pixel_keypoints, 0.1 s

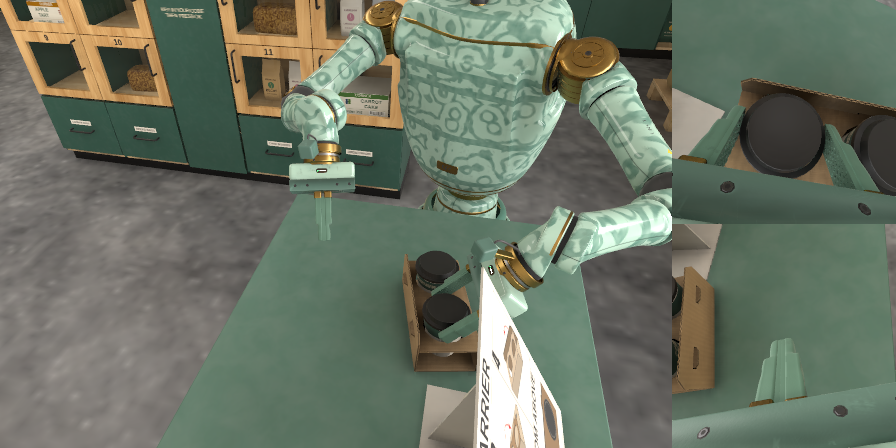R -20 17 826, 3 100 -5, -100 3 0, 0. L 170 139 745, -67 57 49, 3 -63 77, 74. Base. Camera 666, -3 -77 -63

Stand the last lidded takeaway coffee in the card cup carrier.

R485411500 L670572502603603495610663509 B500500500
